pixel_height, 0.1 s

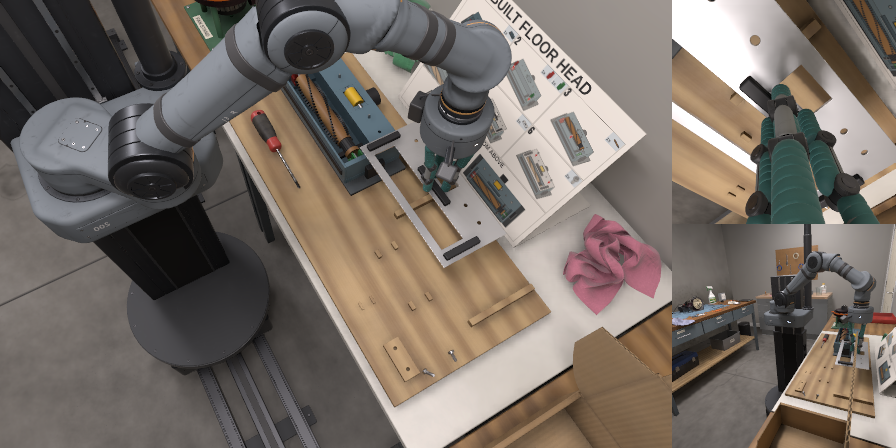R 178 777 475, 1 100 -1, 88 0 48, 22. Base. Camera 894, 0 89 45, 100 0 0

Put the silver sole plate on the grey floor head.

R418158127500500501491 B500500500
